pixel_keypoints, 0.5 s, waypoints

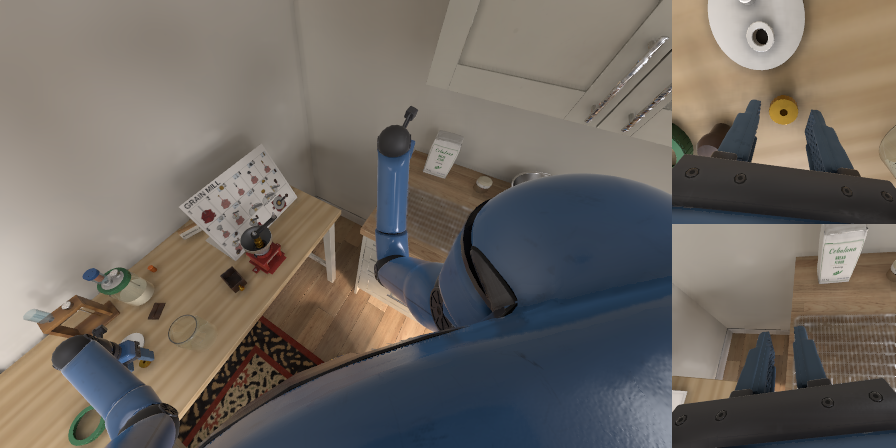R 196 -238 752, 28 -22 94, 94 28 -21, 23. L -625 437 747, 1 58 82, 86 -42 29, 49. Base. Camera 893, -1 -58 -82

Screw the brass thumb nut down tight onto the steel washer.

R558383500 L281698526320694523298713523 B500500500
